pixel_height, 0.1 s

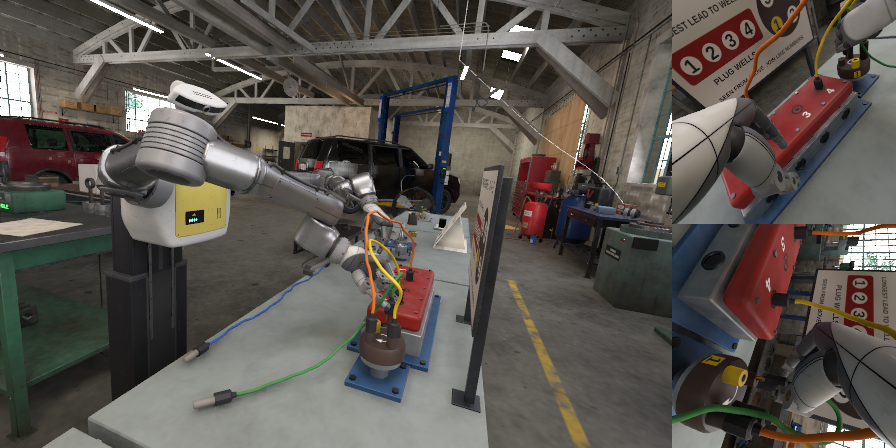R 143 296 686, 51 58 -63, 77 0 63, 2, tips 17 37 133, 18 62 134, 7 49 68, -11 46 60. L 143 266 1055, -11 98 -14, -73 1 68, 23, tips 14 -23 134, 16 -78 135, 7 -47 80, -11 -44 71. Base. Camera 461, 1 18 98, 100 -8 0

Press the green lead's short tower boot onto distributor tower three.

R395301173498501498498t504527488i504473486m500500500r500500500 L372247195500500500501t500500500i500500500m500500500r500500500 B500500500
